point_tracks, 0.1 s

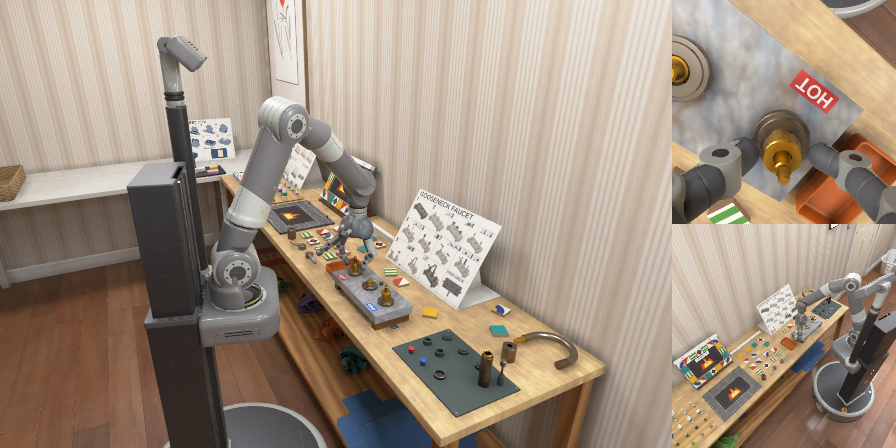R 64 127 1549, -3 91 41, -87 -23 45, 37, tips 0 -31 176, 30 125 157, 0 29 178, -30 125 157. Base. Camera 822, -1 -92 -39
0: (355.6, 228.4, 1.500)
1: (361.5, 262.8, 1.536)
2: (346.5, 258.3, 1.562)
3: (0.000, -0.031, 0.176)
4: (0.030, 0.125, 0.157)
5: (0.000, 0.029, 0.178)
6: (-0.030, 0.125, 0.157)
base: (0.000, 0.000, 0.000)

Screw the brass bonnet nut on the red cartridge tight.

0: (355.6, 228.4, 1.501)
1: (360.8, 262.6, 1.537)
2: (347.2, 258.5, 1.561)
3: (0.000, -0.027, 0.176)
5: (0.000, 0.024, 0.178)
